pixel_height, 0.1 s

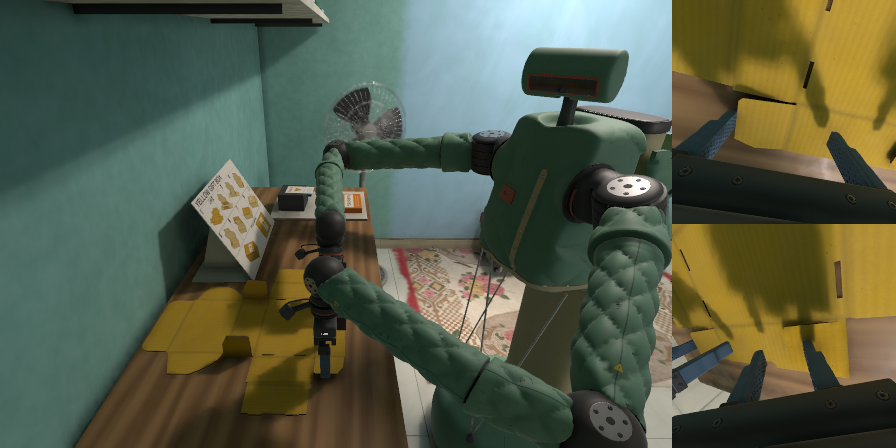R -18 656 846, -1 87 -49, 1 49 87, 45. L -22 659 675, 0 100 3, 1 -3 100, 110. Base. Camera 689, 0 44 90, 100 0 0

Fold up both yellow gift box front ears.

R328305028499500500499 L325341047502500500500 B500500500
